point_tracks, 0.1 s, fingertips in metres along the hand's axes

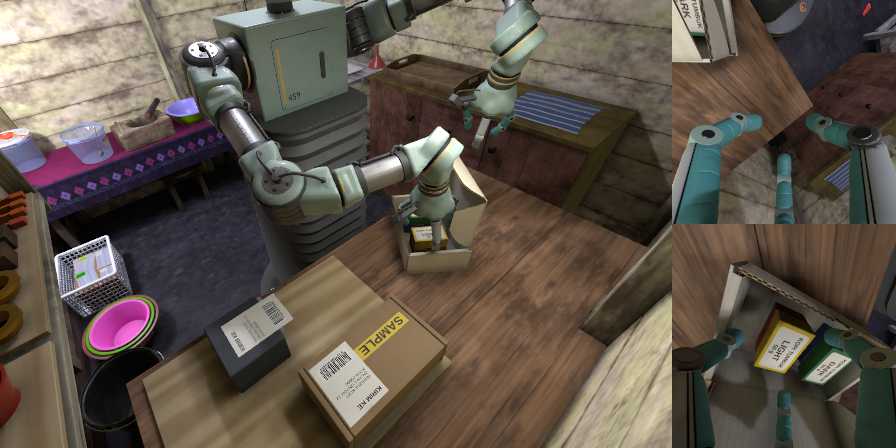R 224 9 755, 19 56 80, -4 -81 58, 100, tips 0 -58 147, 51 29 147, -50 29 147. L 364 -230 798, 10 48 87, -57 -69 44, 57, tips 0 37 147, 31 -18 146, -32 -18 146. Base. Camera 1435, -6 -73 -68
0: (431.1, 194.7, 0.658)
1: (434.2, 248.2, 0.720)
2: (423.5, 206.9, 0.790)
3 thumb: (0.000, -0.058, 0.147)
4 index: (0.051, 0.029, 0.147)
5 middle: (-0.050, 0.029, 0.147)
10: (495.3, 91.9, 0.693)
11: (467.4, 123.5, 0.815)
12: (490.9, 140.7, 0.781)
13 thumb: (0.000, 0.037, 0.147)
14 index: (0.031, -0.018, 0.146)
15 middle: (-0.032, -0.018, 0.146)
base: (0.000, 0.000, 0.000)

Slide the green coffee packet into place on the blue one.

0: (426.9, 178.3, 0.654)
1: (432.8, 237.4, 0.698)
2: (420.8, 200.1, 0.782)
3 thumb: (0.000, -0.060, 0.147)
10: (495.2, 91.8, 0.694)
11: (467.3, 123.4, 0.815)
12: (490.9, 140.6, 0.781)
13 thumb: (0.000, 0.037, 0.146)
14 index: (0.032, -0.019, 0.146)
15 middle: (-0.032, -0.018, 0.147)
